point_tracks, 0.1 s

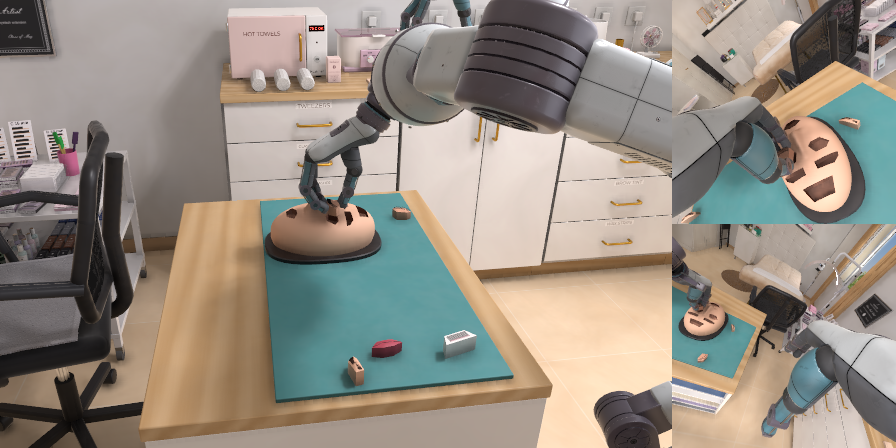R 237 -426 1354, 0 90 44, -100 -1 1, 119, tips 21 -14 152, 30 130 154, 6 130 155. L -8 -46 1129, 1 90 44, 99 -7 13, 17, tips 21 -38 153, 30 -75 155, 6 -76 154. Base. Camera 1371, 0 -90 -44
0: (442.3, -18.6, 1.301)
1: (468.4, 37.8, 1.353)
2: (407.8, 37.6, 1.355)
3: (0.021, -0.014, 0.152)
4: (0.030, 0.130, 0.154)
5: (0.006, 0.130, 0.155)
10: (330.4, 138.8, 1.076)
11: (340.5, 198.2, 1.132)
12: (321.5, 199.5, 1.127)
13: (0.021, -0.038, 0.153)
14: (0.030, -0.075, 0.155)
15: (0.006, -0.076, 0.154)
base: (0.000, 0.000, 0.000)

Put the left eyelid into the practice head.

0: (442.3, -18.6, 1.301)
1: (468.3, 37.8, 1.353)
2: (407.8, 37.6, 1.355)
10: (330.3, 141.8, 1.078)
11: (336.7, 201.2, 1.133)
12: (325.2, 202.0, 1.130)
13: (0.022, -0.050, 0.149)
14: (0.030, -0.067, 0.152)
15: (0.006, -0.073, 0.152)
